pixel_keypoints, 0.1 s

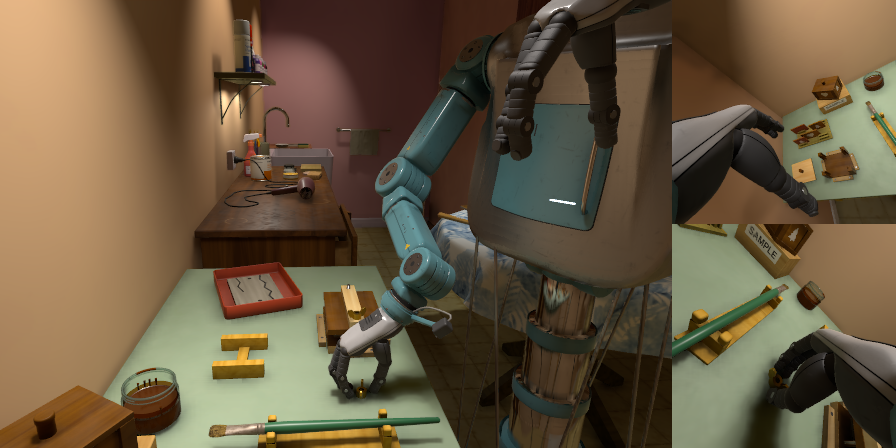R 43 274 727, -1 96 28, -100 2 -10, 26, tips 15 26 124, 24 68 125, 7 67 125. L 179 -69 342, -1 96 28, 88 -12 45, 96, tips 15 12 123, 21 -106 124, 4 -106 125. Base. Camera 1279, 1 -96 -28

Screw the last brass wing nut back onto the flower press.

R526646500536740500512743500t500501500i500499500m500499500 L749127501 B500500500
